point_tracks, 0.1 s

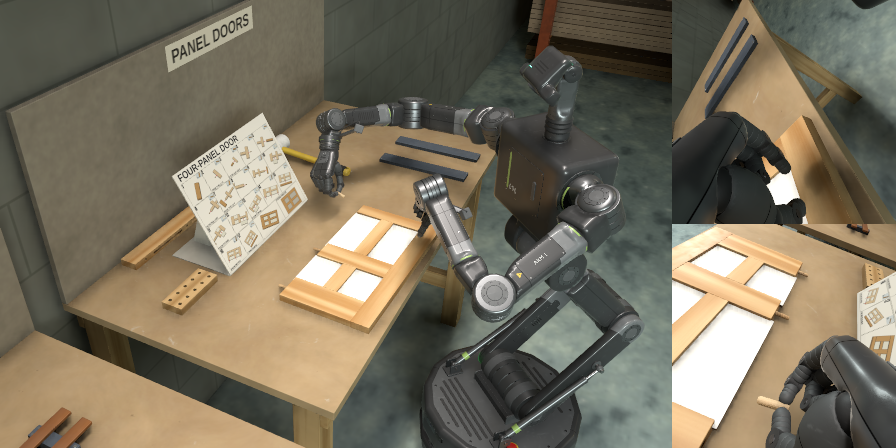R 3 -83 1942, 29 87 39, -48 49 -73, 0, tips 18 35 107, 19 54 108, 7 44 67, -10 41 60, -22 40 55. L 241 14 1808, -25 72 64, -44 51 -74, 14, tips 15 -26 124, 15 -68 125, 6 -43 74, -10 -40 66, -22 -39 60. Base. Camera 1100, 1 -82 -57
0: (324.1, 157.8, 1.895)
1: (337.7, 193.3, 1.949)
2: (334.5, 196.4, 1.935)
3: (0.018, 0.035, 0.107)
4: (0.019, 0.054, 0.108)
5: (0.007, 0.044, 0.067)
6: (-0.010, 0.041, 0.060)
7: (-0.022, 0.040, 0.055)
10: (438.1, 195.3, 1.731)
11: (420.6, 231.3, 1.795)
12: (424.8, 224.9, 1.821)
13: (0.015, -0.026, 0.124)
14: (0.015, -0.068, 0.125)
15: (0.006, -0.043, 0.074)
16: (-0.010, -0.040, 0.066)
17: (-0.022, -0.039, 0.060)
base: (0.000, 0.000, 0.000)

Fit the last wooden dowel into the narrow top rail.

0: (325.8, 160.9, 1.929)
1: (344.6, 194.9, 1.971)
2: (341.4, 198.0, 1.956)
3: (0.019, 0.039, 0.105)
4: (0.019, 0.050, 0.107)
7: (-0.021, 0.040, 0.055)
13: (0.014, -0.026, 0.124)
17: (-0.021, -0.039, 0.060)
